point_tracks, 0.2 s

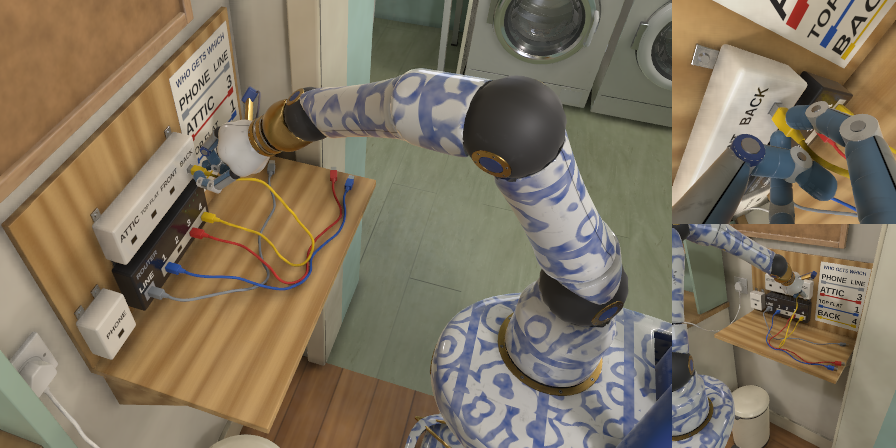R -221 -93 963, -74 23 63, 58 69 43, 20, tips 0 28 101, 12 4 143, -13 4 144. Base. Camera 827, 0 -68 -73
0: (248.7, 143.7, 0.888)
1: (193.2, 157.9, 0.954)
2: (209.8, 175.6, 0.972)
3: (0.000, 0.028, 0.101)
4: (0.012, 0.004, 0.143)
5: (-0.013, 0.004, 0.144)
base: (0.000, 0.000, 0.000)

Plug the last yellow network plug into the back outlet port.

0: (247.7, 143.3, 0.888)
1: (195.4, 160.8, 0.958)
2: (205.7, 171.8, 0.968)
4: (-0.007, 0.002, 0.133)
5: (0.007, 0.002, 0.134)
